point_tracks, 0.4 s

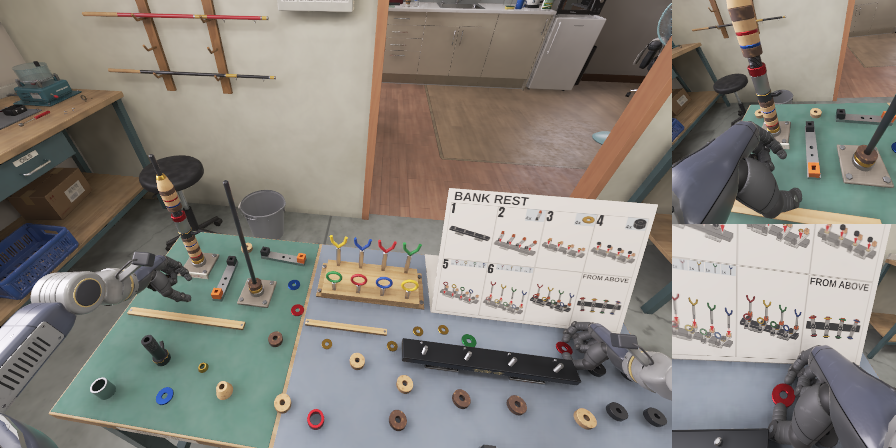R 503 277 681, -42 51 75, 47 -59 66, 15, tips 17 25 107, 17 67 108, 6 44 70, -10 40 62, -21 39 56. L -342 143 699, 45 56 70, 30 64 -71, 27, tips 15 -18 125, 15 -76 125, 6 -44 74, -10 -41 64, -22 -40 57. Base. Head 8 42. Camera 660, 0 -74 -67
0: (621.8, 335.3, 0.591)
1: (561.4, 354.8, 0.670)
2: (561.0, 341.0, 0.693)
3: (0.017, 0.025, 0.107)
4: (0.017, 0.067, 0.108)
5: (0.006, 0.044, 0.070)
6: (-0.010, 0.040, 0.062)
7: (-0.021, 0.039, 0.056)
10: (138.0, 260.5, 0.615)
11: (184.6, 293.8, 0.682)
12: (185.6, 277.5, 0.716)
13: (0.015, -0.018, 0.125)
14: (0.015, -0.076, 0.125)
15: (0.006, -0.044, 0.074)
16: (-0.010, -0.041, 0.064)
17: (-0.022, -0.040, 0.057)
base: (0.000, 0.000, 0.000)
head: (0.134, 0.732)

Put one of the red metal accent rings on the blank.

0: (621.5, 334.4, 0.591)
1: (561.0, 351.0, 0.674)
2: (560.9, 343.1, 0.688)
3: (0.017, 0.030, 0.105)
4: (0.018, 0.061, 0.106)
5: (0.006, 0.044, 0.066)
6: (-0.010, 0.040, 0.058)
7: (-0.021, 0.040, 0.053)
10: (136.0, 260.4, 0.614)
11: (182.8, 293.9, 0.681)
12: (184.0, 277.6, 0.714)
13: (0.015, -0.017, 0.125)
14: (0.015, -0.075, 0.125)
16: (-0.010, -0.040, 0.065)
17: (-0.022, -0.040, 0.059)
